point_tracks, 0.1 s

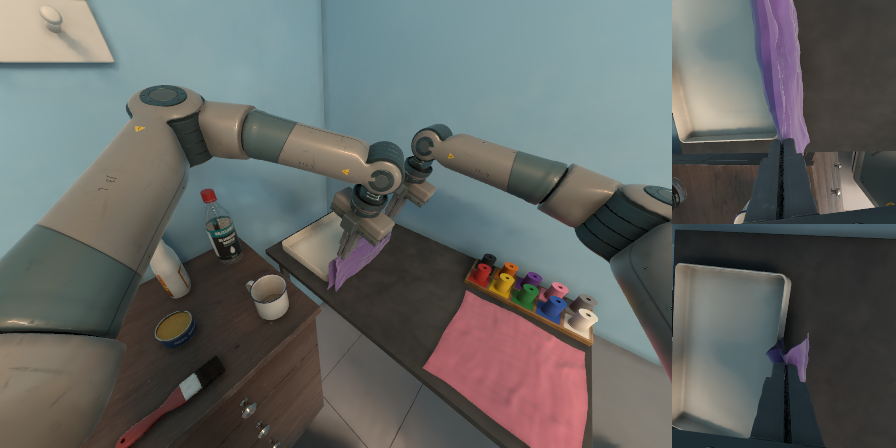R 156 -12 686, -22 65 72, 70 62 -34, 2. L 20 74 567, -22 65 73, 70 63 -34, 2. Base. Head 11 36. Camera 1380, 0 -81 -59
0: (403.4, 189.1, 0.600)
1: (383.2, 216.8, 0.690)
2: (388.9, 221.3, 0.683)
10: (357.2, 221.0, 0.480)
11: (346.3, 255.0, 0.563)
12: (340.0, 249.1, 0.571)
base: (0.000, 0.000, 0.000)
head: (0.200, 0.621)

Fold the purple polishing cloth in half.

0: (403.5, 189.1, 0.600)
1: (382.9, 216.5, 0.691)
2: (389.3, 221.5, 0.682)
10: (357.1, 221.0, 0.480)
11: (346.5, 255.4, 0.563)
12: (339.6, 248.9, 0.571)
base: (0.000, 0.000, 0.001)
